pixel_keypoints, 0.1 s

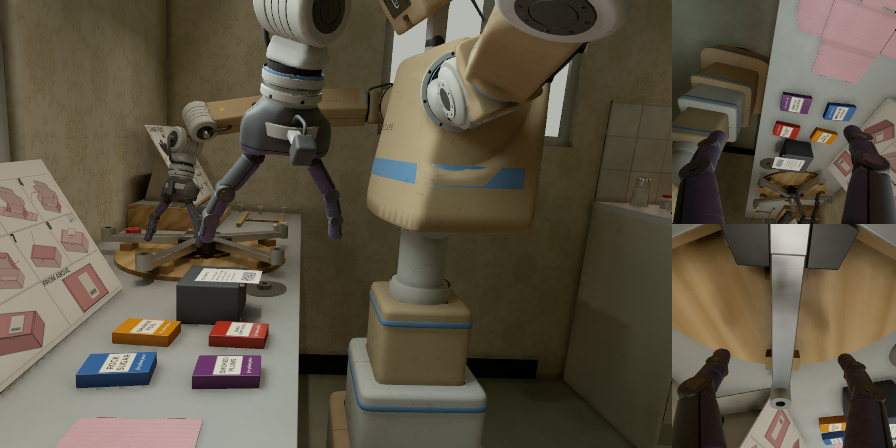R -394 34 1086, -10 99 -6, 97 9 -22, 122, tips 0 -69 148, 0 70 148. L -70 6 511, -17 87 47, -94 0 -35, 126, tips 0 75 146, 0 -74 147. Base. Camera 1125, 6 -98 -19

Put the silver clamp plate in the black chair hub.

R344446500311515501365523499t500494499i500505499 L451354500
